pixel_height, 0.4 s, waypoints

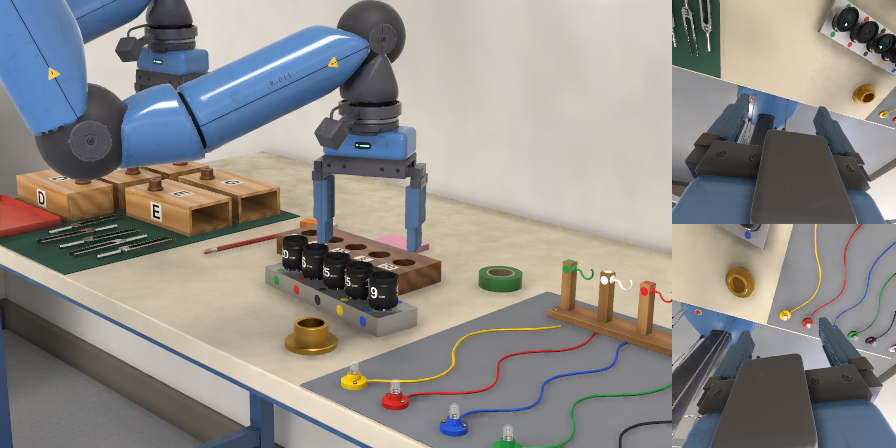R 36 367 1211, 0 100 -1, 95 0 -32, 94. L -218 315 1487, 0 100 0, 76 0 -65, 94. Camera 533, 0 28 96, 100 0 0

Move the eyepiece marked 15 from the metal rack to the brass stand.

R363223150501448500466 L175138218
